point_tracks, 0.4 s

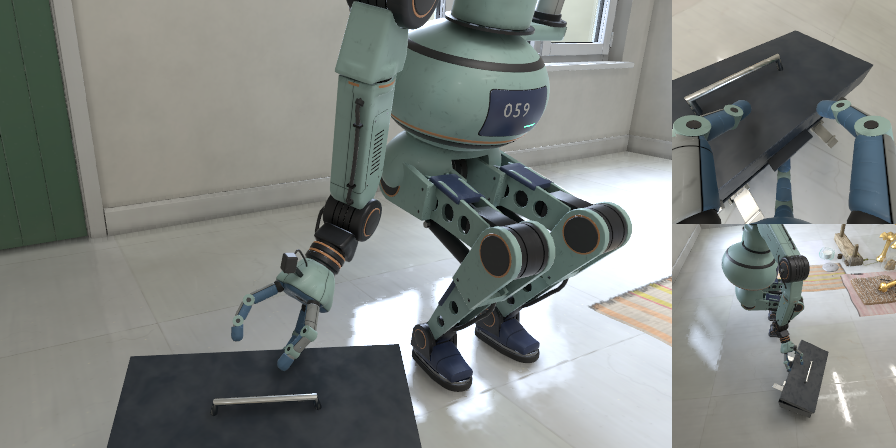R -101 188 791, -51 82 -28, -58 -8 81, 85, tips 0 -50 147, 43 25 146, -45 26 147. Camera 677, 0 -94 -34
0: (309.3, 281.3, 0.824)
1: (285.1, 359.9, 0.748)
2: (251.4, 340.3, 0.834)
3: (0.000, -0.050, 0.147)
4: (0.043, 0.025, 0.146)
5: (-0.045, 0.026, 0.147)

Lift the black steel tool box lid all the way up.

0: (318.1, 264.9, 0.756)
1: (292.9, 355.2, 0.706)
2: (250.4, 320.5, 0.774)
5: (-0.040, 0.023, 0.147)
